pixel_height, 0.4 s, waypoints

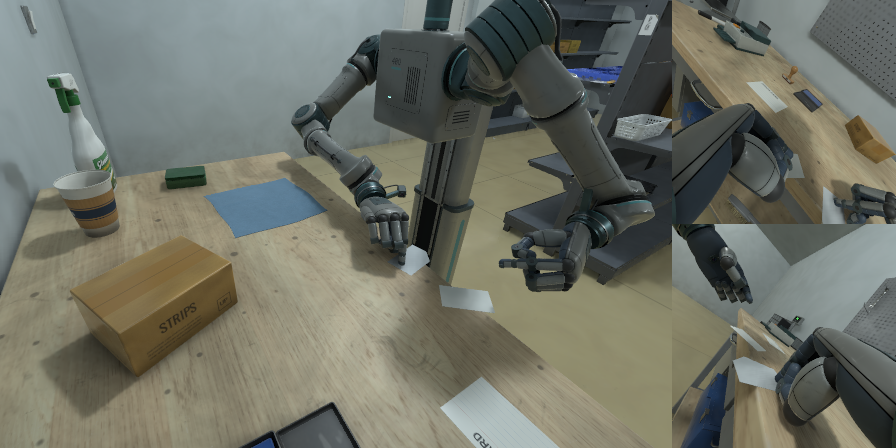R 129 377 494, 16 77 -62, 18 -64 -75, 0, tips 22 45 80, 18 50 119, 6 36 87, -9 31 78, -19 32 71. L 274 319 417, -92 34 17, 13 -15 98, 0, tips 21 -45 80, 18 -50 119, 6 -36 86, -9 -31 78, -20 -32 71. Camera 383, 2 52 85, 100 -3 0

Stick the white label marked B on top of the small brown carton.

R398260005500500500500t500500500i500499499m500500501r500500500l500500500 L504267054532487502500t500499501i500500500m500500500r500500500l500500501
